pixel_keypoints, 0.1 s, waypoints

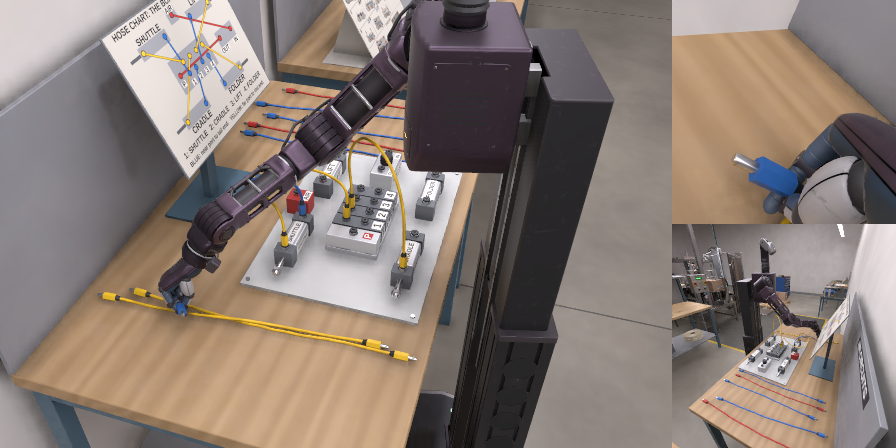R -300 173 1298, 10 89 44, -99 13 -3, 0, tips 8 45 99, 16 33 99, 5 38 52, -8 35 47, -18 35 42. Base. Camera 1839, -1 -77 -64

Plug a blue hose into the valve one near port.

R331528482350609482338611482t506504499i500499499m500500500r499501499l500500500 B500499500
